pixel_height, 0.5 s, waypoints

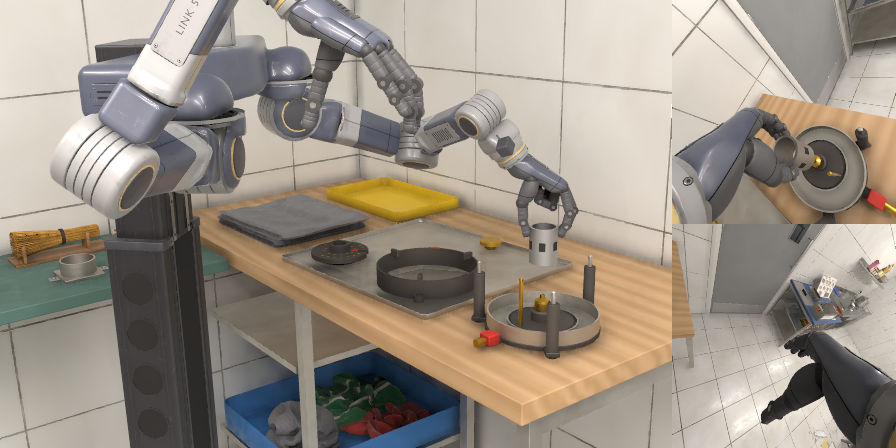R 20 157 936, 0 100 0, 97 0 -24, 96, tips 15 -12 123, 21 106 124, 4 106 125, -13 107 122, -28 104 102. L 354 454 1460, 0 100 0, -100 0 4, 44, tips 15 -16 125, 24 -74 125, 6 -75 126, -10 -43 56, -22 -42 51. Base. Camera 647, -1 28 96, 100 4 0

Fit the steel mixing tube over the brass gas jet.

R359119490 L544259134500500500485t500490499i499505499m500505499r500500500l501500501
